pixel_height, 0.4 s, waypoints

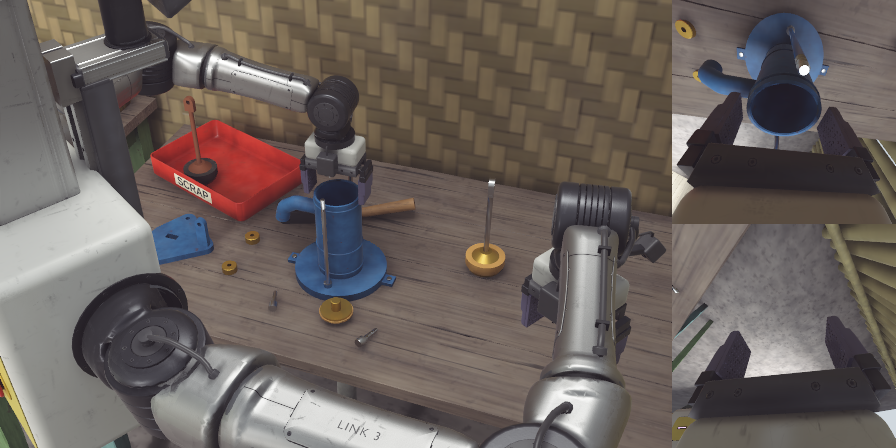R 243 726 701, 0 100 0, 61 0 -80, 94. L -34 887 1236, 0 100 0, 93 0 -38, 94. Base. Camera 1083, -3 62 79, 100 4 0

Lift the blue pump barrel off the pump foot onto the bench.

R568335357 L337196176500501500500 B500500500
